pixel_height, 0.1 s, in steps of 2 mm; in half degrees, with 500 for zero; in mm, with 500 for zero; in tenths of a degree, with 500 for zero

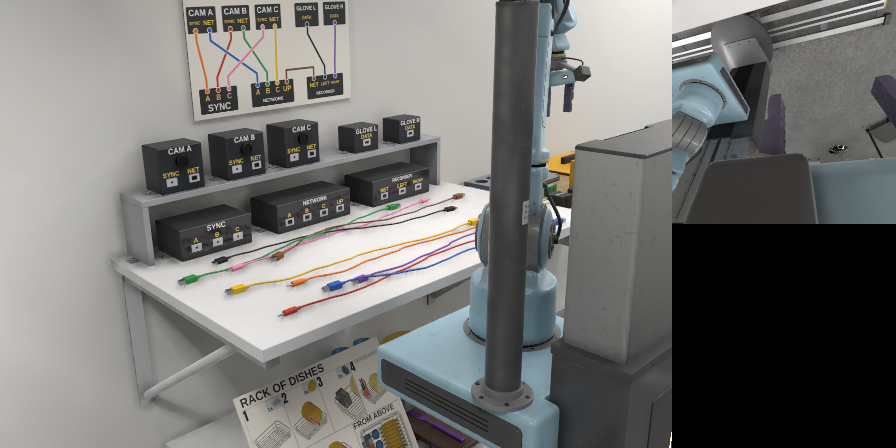R 443 236 1486, 0 100 0, 77 0 64, 72. Base. Camera 1401, -1 30 95, 100 4 0

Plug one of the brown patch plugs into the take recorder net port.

hold
